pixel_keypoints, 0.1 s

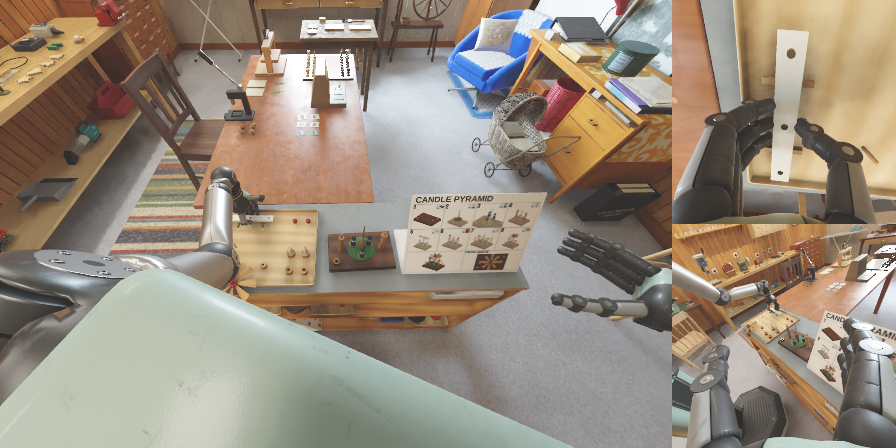R 401 78 417, -77 -33 55, 63 -55 55, 126, tips 0 -75 145, 23 74 147, 0 74 147, -23 74 147. L -345 -27 982, 7 51 86, -1 86 -51, 20, tips 0 20 144, 23 -18 146, 0 -17 147, -23 -17 146. Base. Head 22 56. Camera 835, 0 -56 -83

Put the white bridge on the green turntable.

R838620500726613500735528500 L407458471418490477419481470t500474488i500514495m500515494r500514495 B500500500 E500499
